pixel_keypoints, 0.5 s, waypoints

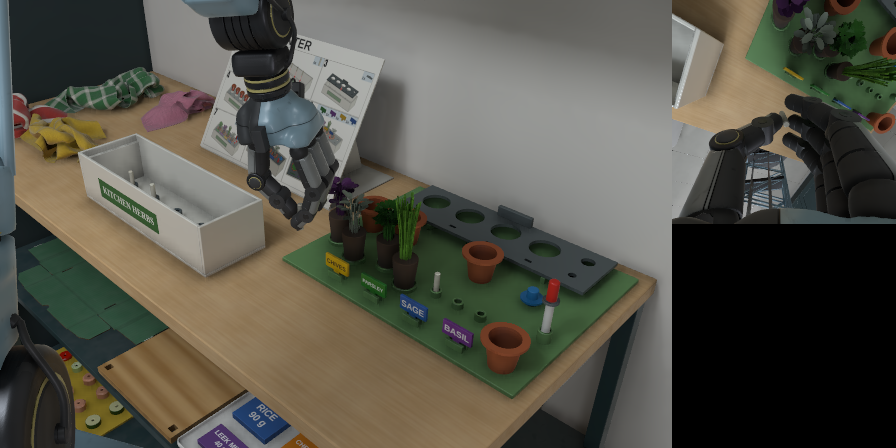R -56 -29 1001, 17 82 54, 94 3 -35, 5, tips 0 -14 176, 30 9 177, 0 14 179, -30 9 177. Base. Camera 662, 0 -86 -51

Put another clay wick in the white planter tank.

R353312618369415607378417606t500504498i500500500m500495498r500500500 B500500500
